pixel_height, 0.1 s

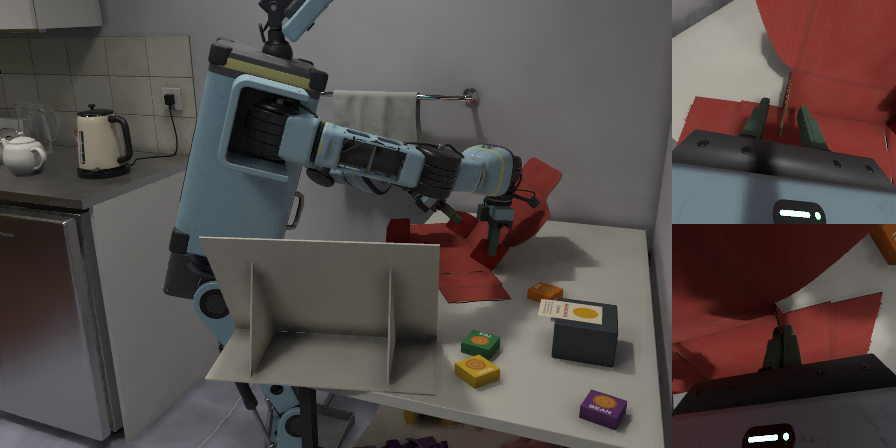R 374 579 1473, -9 100 -3, 7 -2 -100, 2. L 323 566 1702, 74 67 6, 6 2 -100, 40. Base. Camera 641, -1 32 95, 100 3 0

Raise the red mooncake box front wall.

R487250057500499481498 L442211088500500489500 B500500500
